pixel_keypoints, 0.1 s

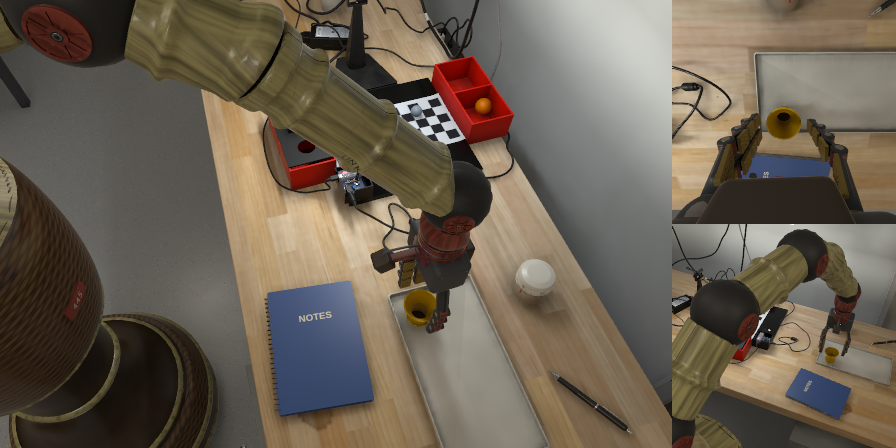R 138 122 829, 1 55 83, 30 79 -53, 74. Base. Camera 836, -1 -55 -83

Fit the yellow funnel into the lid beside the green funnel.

R595564516573580513596656514 B500500500
